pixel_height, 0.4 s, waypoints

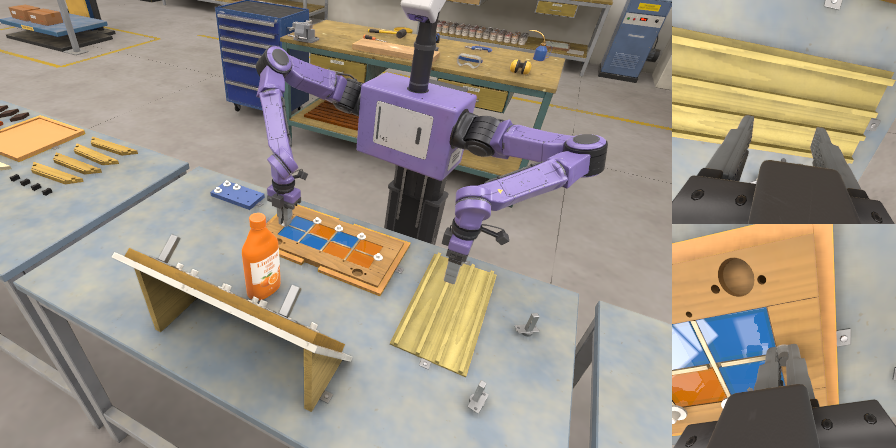R -132 829 1085, 0 100 0, -89 0 46, 11. L 340 756 802, 0 100 0, 46 0 89, 67. Base. Camera 865, 2 61 79, 100 -4 0

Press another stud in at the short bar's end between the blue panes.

R284219039500500500517 L453268108 B500500500
